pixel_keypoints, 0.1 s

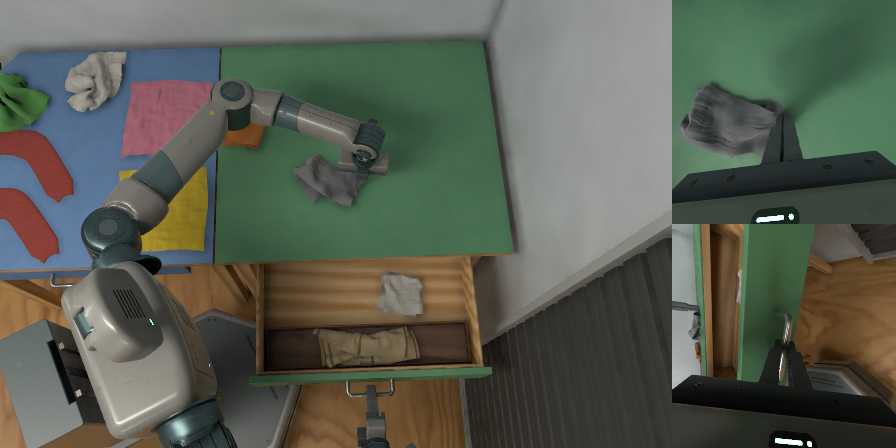R 94 452 1570, -3 -54 84, 2 84 54, 12. L 62 -116 1660, -6 33 94, 99 10 3, 2. Base. Camera 2357, 1 -34 -94

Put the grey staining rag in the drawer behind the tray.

R538805500534745502534754499 L522406491521434491517434492 B500500500
